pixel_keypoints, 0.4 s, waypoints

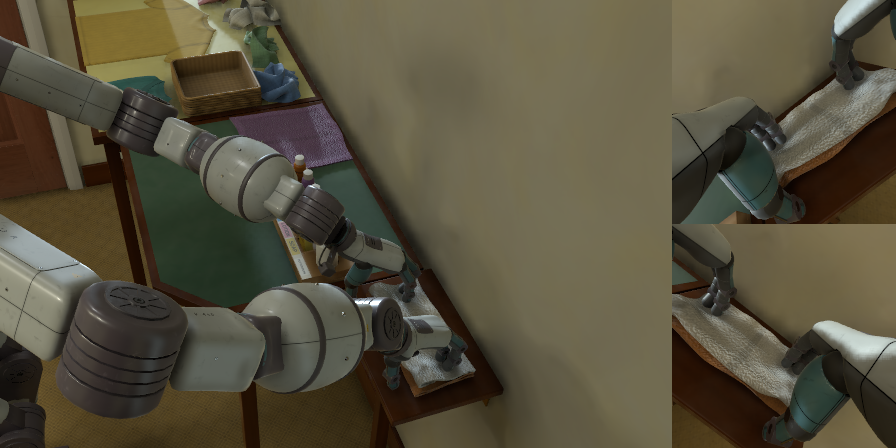R 149 260 1348, 3 72 70, 89 -34 31, 84, tips 21 6 153, 30 110 155, 6 110 155. L 86 142 1476, 3 72 69, -98 15 -12, 84, tips 21 -5 153, 30 -110 155, 6 -110 155. Base. Camera 1134, 3 -73 -68

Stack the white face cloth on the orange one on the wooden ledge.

R589649503t500500500i500500500m500500500 L545542502517611502571598502t500500500i500500500m499499500 B500500500
